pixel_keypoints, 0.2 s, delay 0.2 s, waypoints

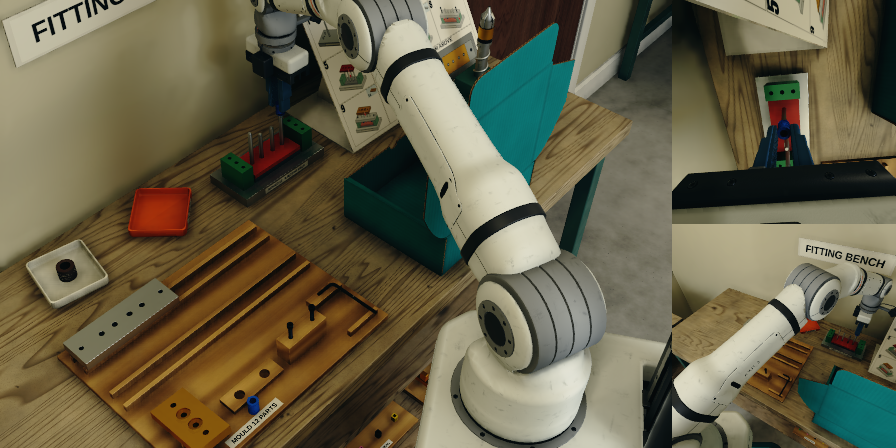R -102 -220 1545, -1 71 70, 73 48 -48, 16. Base. Camera 1913, 0 -71 -70

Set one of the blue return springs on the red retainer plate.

R440235503439316500447323505 B501500499
